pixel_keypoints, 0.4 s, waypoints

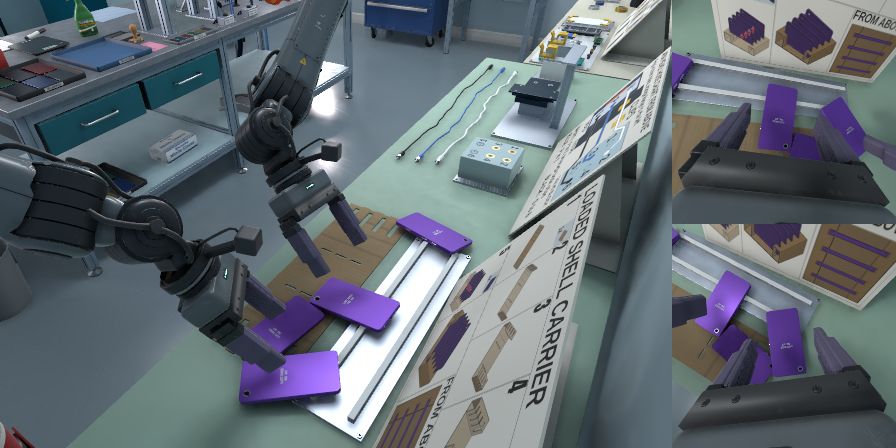R -82 140 595, 61 64 47, 9 54 -84, 80. L 5 42 712, 54 84 8, -59 45 -67, 88. Base. Camera 586, -3 -78 -62

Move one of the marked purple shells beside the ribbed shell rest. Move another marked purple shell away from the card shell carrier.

R391650571455670563456763579 L467515536492637554530572542 B500500500
